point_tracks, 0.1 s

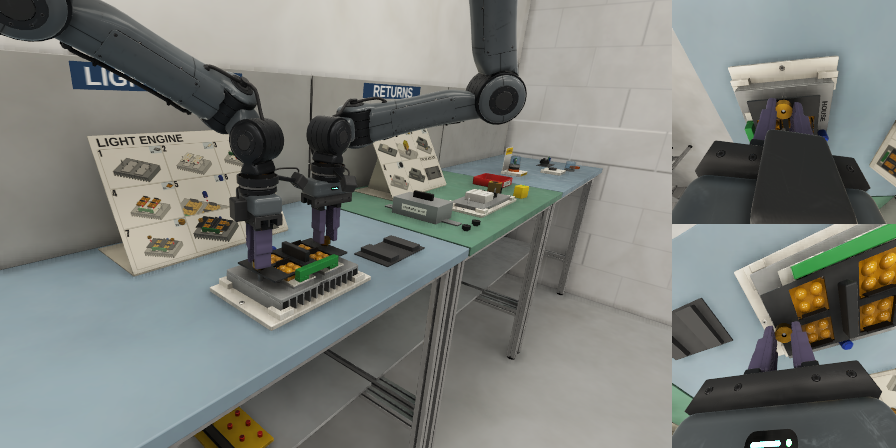R -23 24 834, -5 94 33, -79 17 -60, 23. L -138 61 711, -5 95 32, -53 -29 80, 23. Base. Camera 381, 5 -95 -32
0: (326.5, 178.5, 0.795)
1: (332.3, 232.4, 0.847)
2: (315.9, 236.2, 0.822)
10: (257.1, 192.0, 0.673)
11: (253.8, 252.6, 0.728)
12: (262.9, 261.3, 0.694)
base: (0.000, 0.000, 0.000)

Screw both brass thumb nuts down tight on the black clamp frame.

0: (326.2, 178.8, 0.797)
1: (328.4, 234.3, 0.838)
2: (318.9, 234.4, 0.835)
10: (257.6, 191.9, 0.674)
11: (259.2, 254.4, 0.721)
12: (257.9, 258.9, 0.702)
